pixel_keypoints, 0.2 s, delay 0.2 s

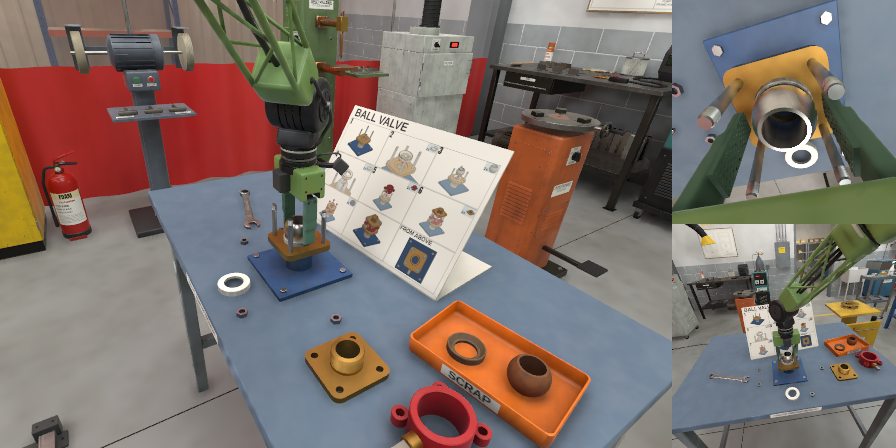R -73 12 760, -5 88 47, 53 42 -73, 72. Base. Camera 466, 5 -88 -48

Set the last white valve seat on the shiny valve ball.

R460363448451446452471473453 B500500500
